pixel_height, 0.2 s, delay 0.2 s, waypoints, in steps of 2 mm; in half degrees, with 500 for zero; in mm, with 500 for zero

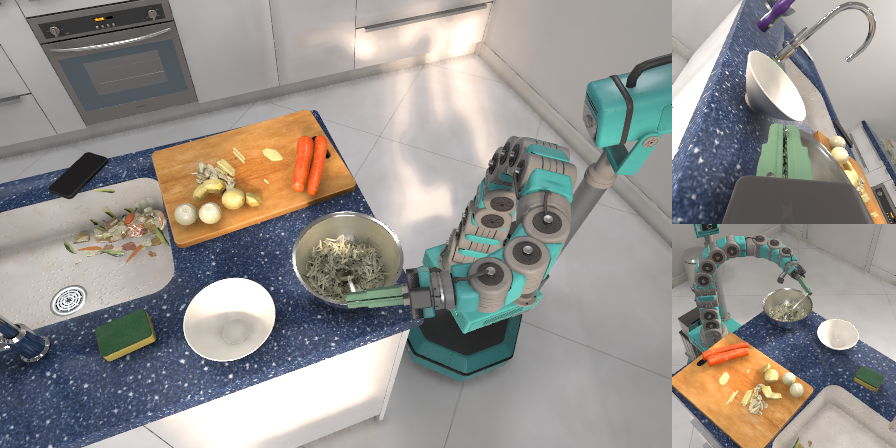R 30 715 382, -98 18 -2, -14 -70 70, 1. Camera 1695, 0 79 61, 100 0 0

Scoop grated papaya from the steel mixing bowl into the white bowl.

R351294489504500500499
